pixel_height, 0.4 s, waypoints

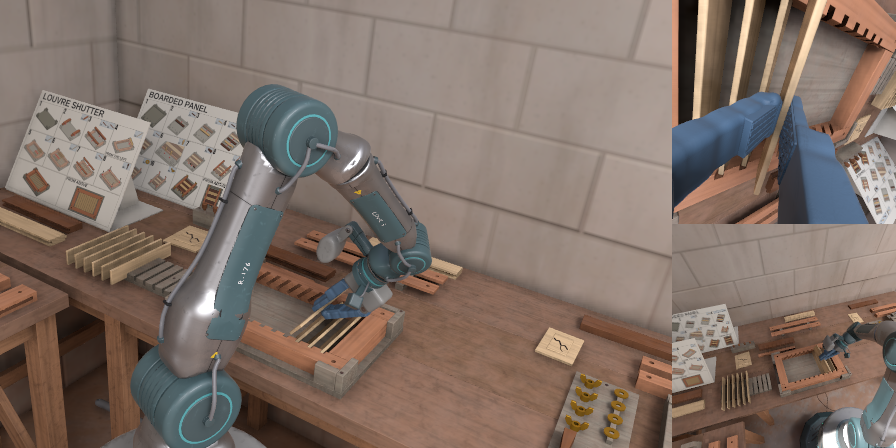R 42 683 1089, -56 76 33, -66 -65 38, 5. Base. Camera 761, 4 42 91, 99 -10 0

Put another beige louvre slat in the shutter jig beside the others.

R316309065500499502495 B500500500
